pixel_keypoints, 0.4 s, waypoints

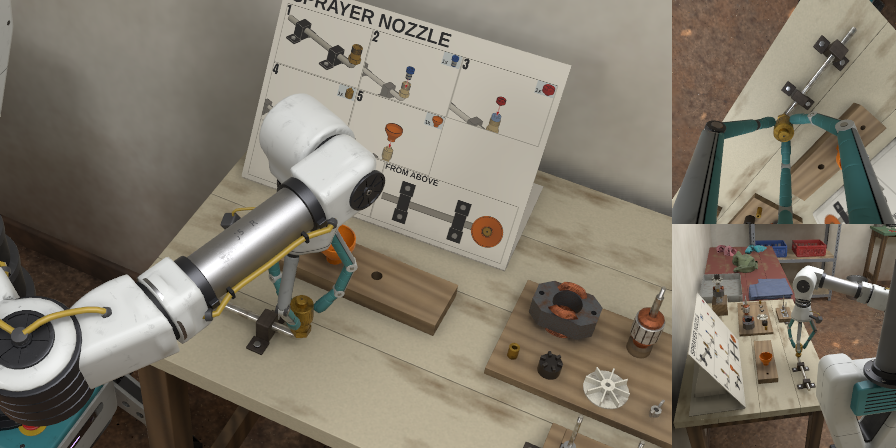R -44 107 1332, -4 68 73, 33 -68 65, 30, tips 0 -21 198, 20 5 199, -18 14 200. Camera 1123, 5 -69 -73

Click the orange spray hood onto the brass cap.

R468498482454635473477558493t500481501i515514501m483507500
